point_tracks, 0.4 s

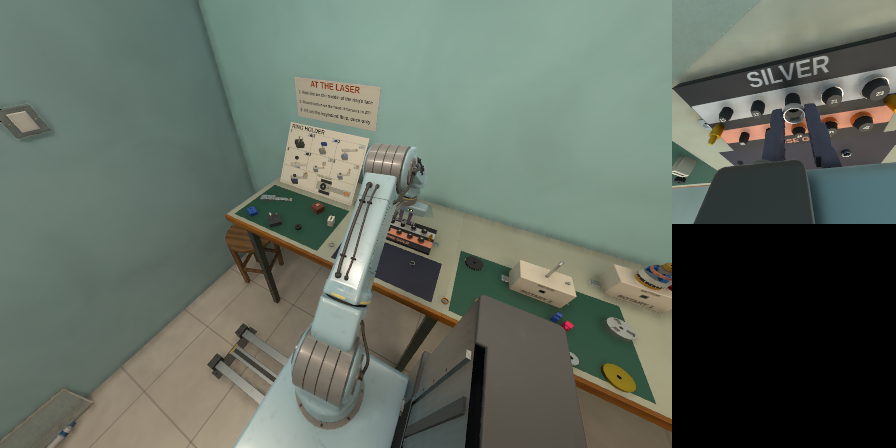R 267 -22 906, 0 74 68, 87 34 -36, 21. Base. Camera 647, 0 -73 -68
0: (407.6, 193.0, 0.825)
1: (396.1, 215.9, 0.914)
2: (406.0, 219.2, 0.899)
base: (0.000, 0.000, 0.000)

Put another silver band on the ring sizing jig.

0: (406.6, 196.9, 0.837)
1: (397.7, 219.9, 0.922)
2: (402.5, 221.6, 0.915)
